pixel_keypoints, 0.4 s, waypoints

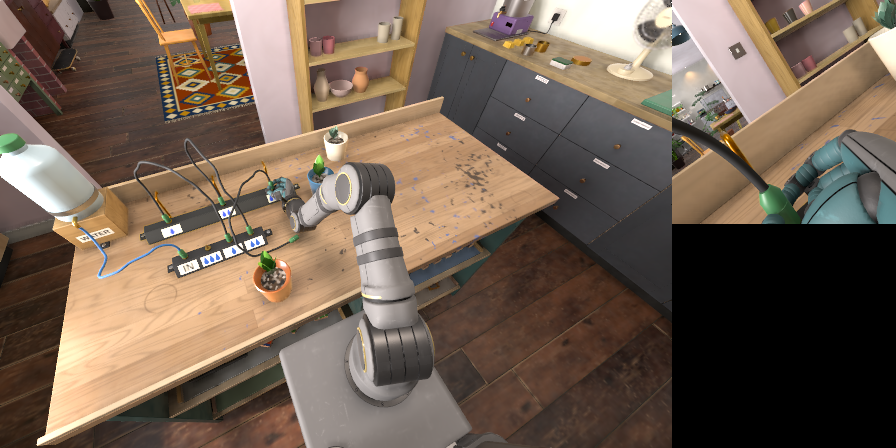R -221 -128 854, -90 -18 40, 39 -73 56, 3, tips 16 27 89, 16 48 91, 5 38 52. Base. Head -25 52. Camera 632, 0 -61 -79

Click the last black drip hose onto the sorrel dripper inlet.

R463450506432445509435442503t502520489i505482487m500500500 B500500500
